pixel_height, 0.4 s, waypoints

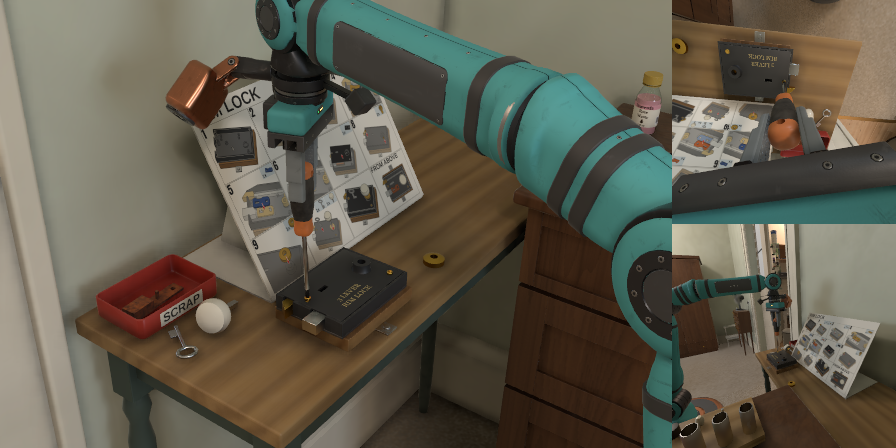R -39 499 967, 0 100 -1, -31 0 -95, 31. Base. Camera 725, 0 50 87, 100 -1 0

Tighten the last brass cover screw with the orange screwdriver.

R306186221501623500469 B500500500
